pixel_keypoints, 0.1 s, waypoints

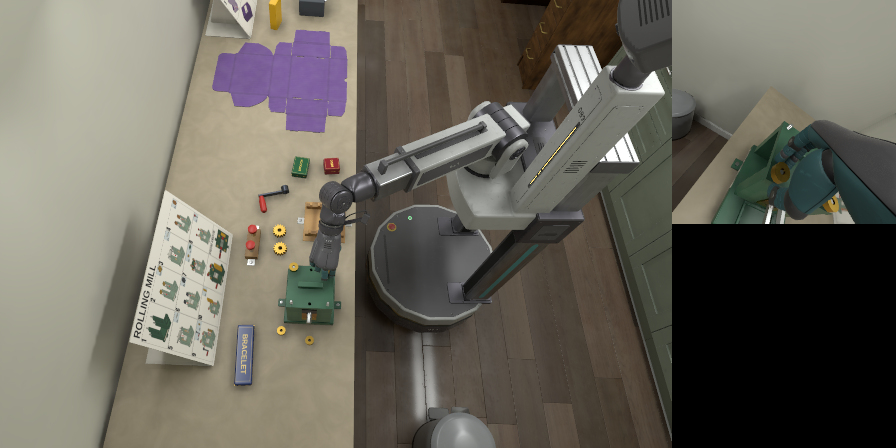R -18 123 1286, -7 45 89, -17 87 -46, 26, tips 15 26 122, 24 67 123, 7 67 123, -8 31 78, -18 32 70. Base. Camera 1370, 6 -47 -88

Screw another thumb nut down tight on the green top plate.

R495538500492555498493573502t500506500i500495500m500495500r500500499l500501501 B500501500
